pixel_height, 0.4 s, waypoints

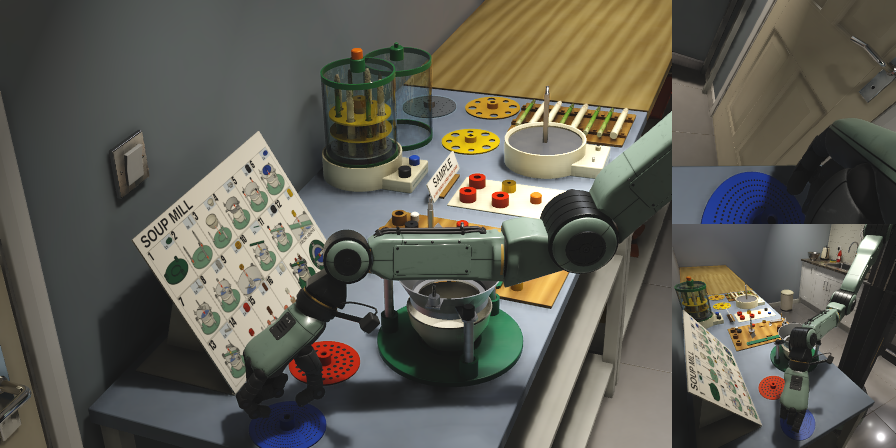R -142 1029 1253, -3 100 -2, -91 -4 -42, 24, tips 22 26 128, 22 87 130, 8 52 90, -13 48 80. Base. Camera 1059, -3 49 87, 100 6 0

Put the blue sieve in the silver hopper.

R284422007500500500492t500505501i502491500m500499499r500500500 B500500500
